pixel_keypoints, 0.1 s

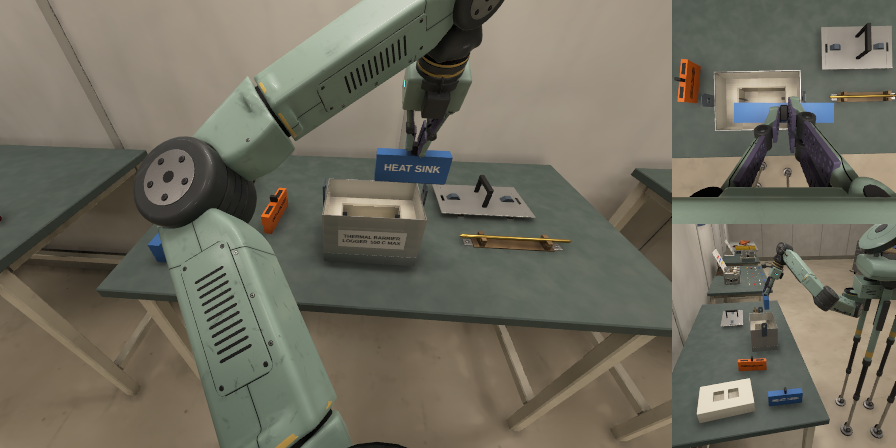R 148 -152 518, 5 42 91, 99 7 -8, 10. Base. Camera 517, 0 -76 -64

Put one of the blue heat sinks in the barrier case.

R564307588548382569558383571
